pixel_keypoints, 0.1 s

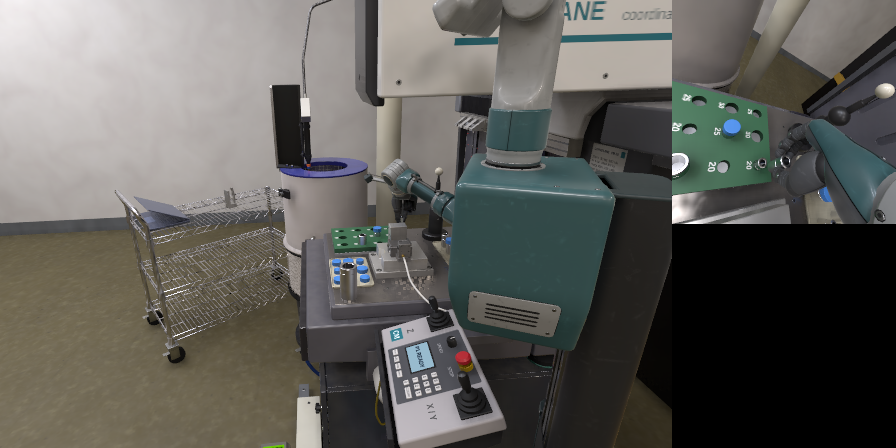R 229 -15 1392, 4 93 36, 44 -34 83, 12, tips 16 34 123, 24 61 124, 6 62 125, -10 43 56, -22 41 51. Base. Camera 610, -3 -93 -36

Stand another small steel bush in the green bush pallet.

R549446506547496510549493503t501513496i499494498m500492497r500500500l500500500 B500500500
